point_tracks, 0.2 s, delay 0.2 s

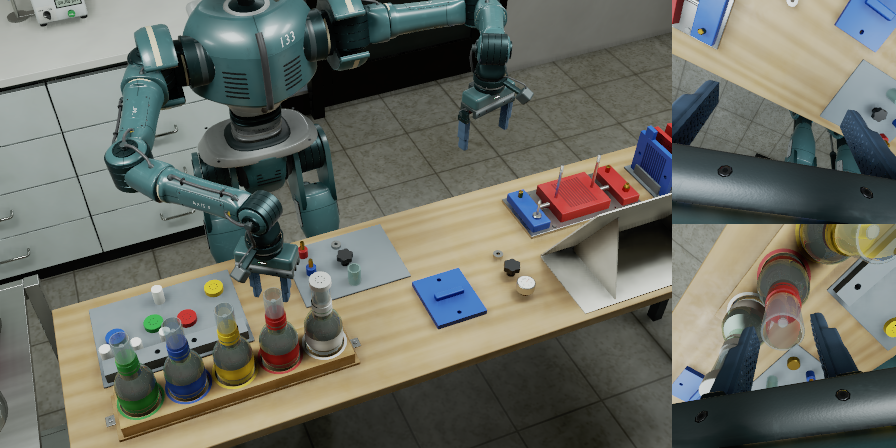R -123 131 1507, 4 72 69, -97 -15 21, 47. L 322 -198 1712, 3 73 68, -81 42 -41, 110. Base. Camera 2169, -3 -72 -69
0: (264.6, 247.2, 1.425)
1: (287.4, 293.9, 1.501)
2: (254.3, 288.2, 1.514)
10: (488.2, 85.6, 1.630)
11: (460.6, 143.7, 1.686)
12: (504.1, 121.3, 1.739)
base: (0.000, 0.000, 0.000)

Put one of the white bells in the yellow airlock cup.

0: (235.6, 227.6, 1.437)
1: (257.6, 274.6, 1.514)
2: (228.8, 269.7, 1.526)
10: (488.2, 85.6, 1.630)
11: (460.6, 143.6, 1.685)
12: (504.1, 121.2, 1.739)
